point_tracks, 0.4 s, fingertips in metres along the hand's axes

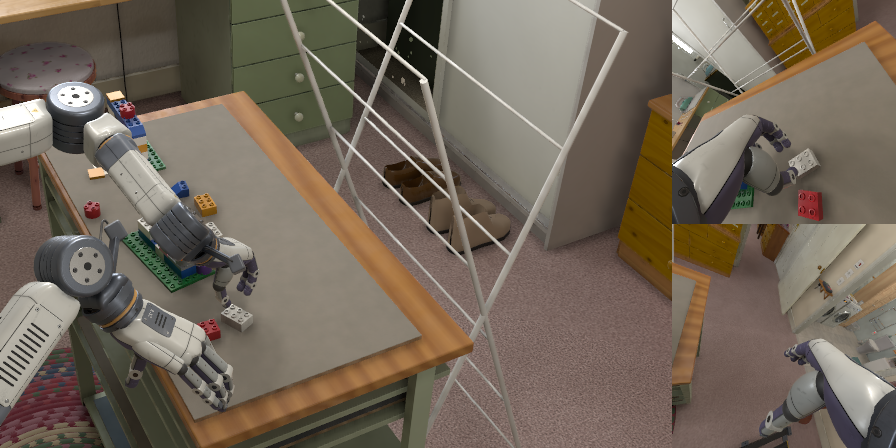R -198 201 1236, -4 79 61, 100 8 -5, 96, tips 15 -12 123, 21 106 124, 4 106 125, -13 107 122, -28 104 102. L -177 123 1713, -4 79 61, -60 47 -65, 31, tips 16 -26 123, 24 -71 125, 6 -72 124, -10 -40 65, -21 -39 59. Base. Camera 1214, 4 -79 -61
0: (171.1, 312.6, 1.163)
1: (131.7, 378.9, 1.239)
2: (222.9, 387.2, 1.233)
3 thumb: (0.015, -0.012, 0.123)
4 index: (0.021, 0.106, 0.124)
5 middle: (0.004, 0.106, 0.125)
6 ring: (-0.013, 0.107, 0.122)
7 little: (-0.028, 0.104, 0.102)
10: (231.7, 239.5, 1.640)
11: (223.7, 301.1, 1.696)
12: (243.2, 285.9, 1.729)
13 thumb: (0.016, -0.026, 0.123)
14 index: (0.024, -0.071, 0.125)
15 middle: (0.006, -0.072, 0.124)
16 ring: (-0.010, -0.040, 0.065)
17 little: (-0.021, -0.039, 0.059)
base: (0.000, 0.000, 0.000)

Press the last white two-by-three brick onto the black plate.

0: (171.0, 312.6, 1.163)
1: (131.6, 378.7, 1.239)
2: (222.8, 387.1, 1.234)
10: (238.0, 250.5, 1.640)
11: (227.9, 313.4, 1.692)
12: (250.5, 294.7, 1.733)
13 thumb: (0.015, -0.019, 0.125)
14 index: (0.023, -0.075, 0.126)
15 middle: (0.006, -0.075, 0.126)
16 ring: (-0.010, -0.040, 0.067)
17 little: (-0.021, -0.039, 0.060)
